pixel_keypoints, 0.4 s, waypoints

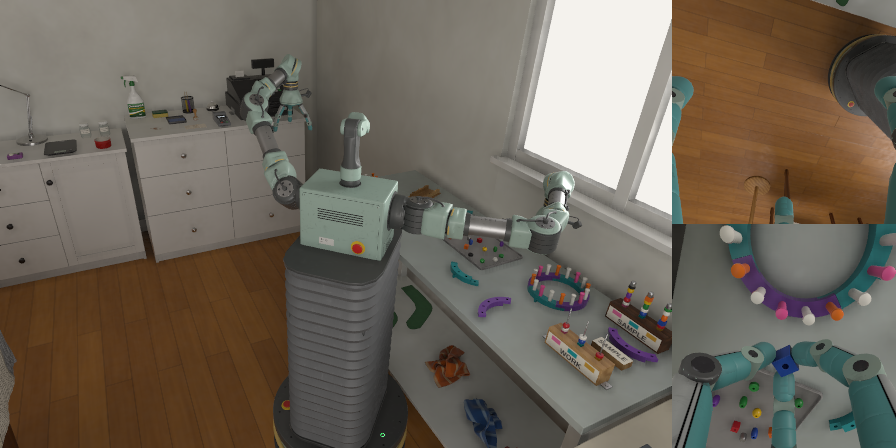R 728 75 1735, -2 87 49, -93 16 -32, 16, tips 0 -16 147, 14 8 147, -14 8 147. L -185 -414 2057, -2 87 49, 94 18 -29, 142, tips 0 82 147, 71 -41 147, -71 -41 147. Base. Camera 1044, 2 -87 -49

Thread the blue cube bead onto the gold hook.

R732504435726551434720551439t500503499i497498499m504497498 B500500500
